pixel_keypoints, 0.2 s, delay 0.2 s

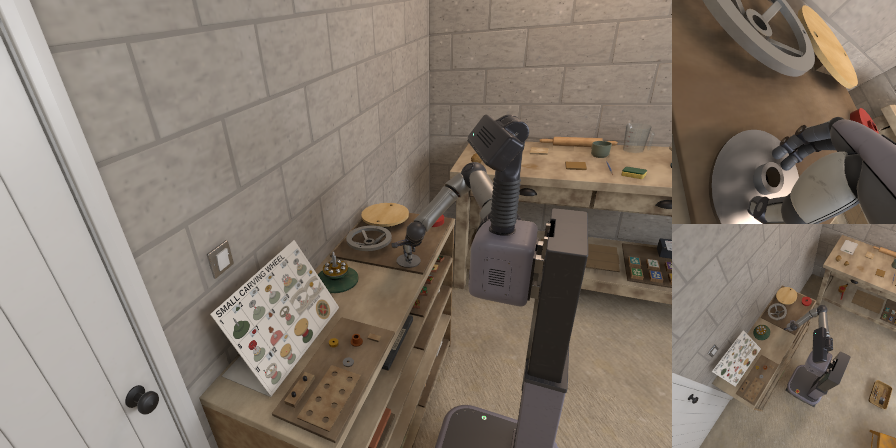R 300 137 1692, 11 88 47, -4 -47 88, 38, tips 13 14 105, 20 65 106, 5 64 106, -9 34 55. Base. Camera 976, -11 -88 -47

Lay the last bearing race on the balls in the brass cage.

R570510501572553505570544497t500506500i500491500m500490500r500500500 B500500500
